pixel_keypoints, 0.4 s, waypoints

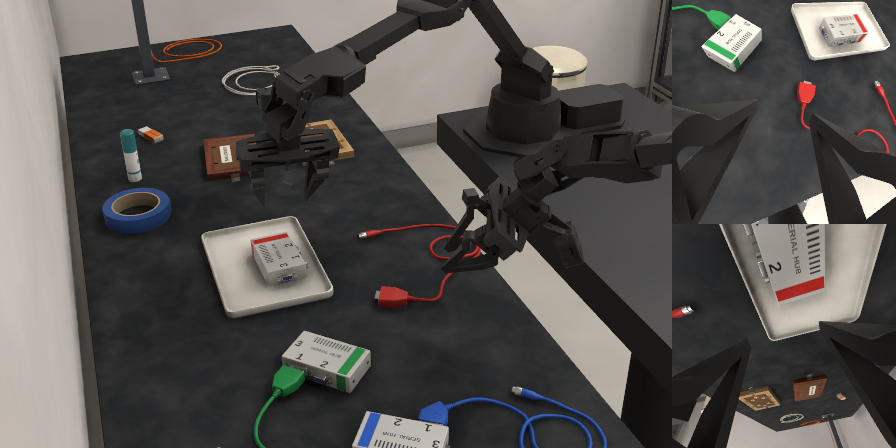R -80 -45 1387, -10 69 71, -95 15 -28, 66. L 155 43 1187, -63 60 49, 18 -50 85, 50. Camera 773, -4 -85 -52

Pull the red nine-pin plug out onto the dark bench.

R477321505496406504443418504 L681464500617528498613568502
